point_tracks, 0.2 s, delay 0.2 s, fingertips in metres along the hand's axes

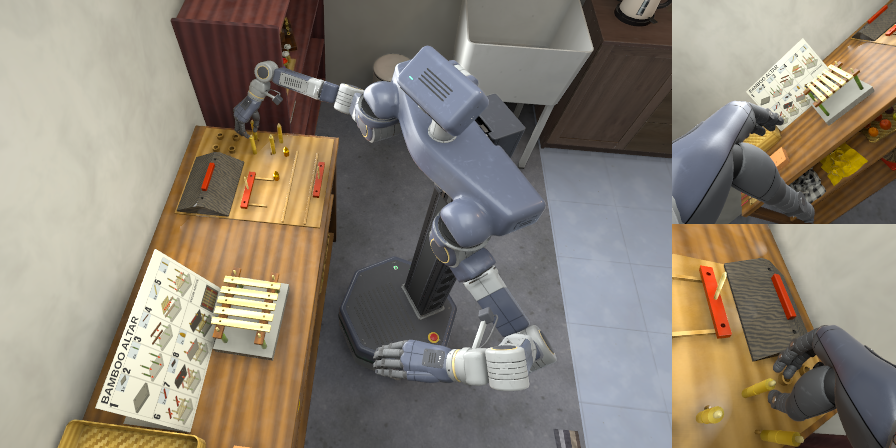R -317 -342 1684, 0 53 85, -79 52 -33, 21, tips 15 29 125, 23 65 126, 6 65 125, -10 40 66, -21 39 59. L 148 294 970, -23 46 86, 94 34 7, 96, tips 15 12 123, 21 -106 124, 4 -106 125, -13 -107 122, -28 -104 102. Base. Camera 1374, 0 -53 -85
0: (244.1, 106.4, 1.582)
1: (254.2, 128.1, 1.691)
2: (244.8, 133.2, 1.678)
3 thumb: (0.015, 0.029, 0.125)
4 index: (0.023, 0.065, 0.126)
5 middle: (0.006, 0.065, 0.125)
6 ring: (-0.010, 0.040, 0.066)
7 little: (-0.021, 0.039, 0.059)
10: (427.2, 348.4, 0.867)
11: (429.6, 369.7, 0.973)
12: (379.2, 352.2, 0.966)
13 thumb: (0.015, 0.012, 0.123)
14 index: (0.021, -0.106, 0.124)
15 middle: (0.004, -0.106, 0.125)
16 ring: (-0.013, -0.107, 0.122)
17 little: (-0.028, -0.104, 0.102)
base: (0.000, 0.000, 0.000)

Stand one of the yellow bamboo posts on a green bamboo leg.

0: (245.7, 113.0, 1.608)
1: (255.5, 134.0, 1.716)
2: (246.3, 139.0, 1.703)
3 thumb: (0.014, 0.028, 0.125)
10: (427.2, 348.4, 0.867)
11: (429.6, 369.6, 0.973)
12: (379.2, 352.1, 0.966)
